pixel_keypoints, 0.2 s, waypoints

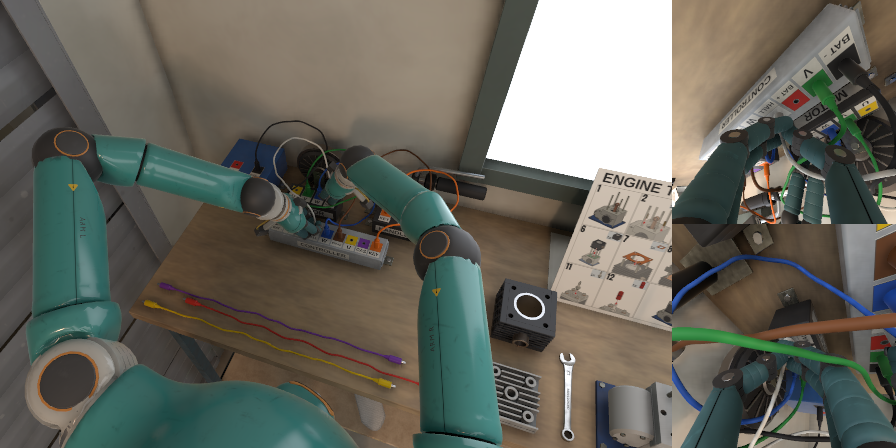R -4 -78 1079, -20 16 97, -66 70 -25, 0, tips 0 -4 143, 12 0 144, -12 9 147. L -57 -2 1028, 39 20 90, -42 -83 37, 0, tips 0 6 145, 12 1 144, -12 -8 147. Base. Camera 1685, -2 -61 -79

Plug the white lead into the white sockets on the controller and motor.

R508433506501447507493459505t500516491i500490494m500482491 L450481505472495505475506505t500481489i500508495m500517491 B499500500
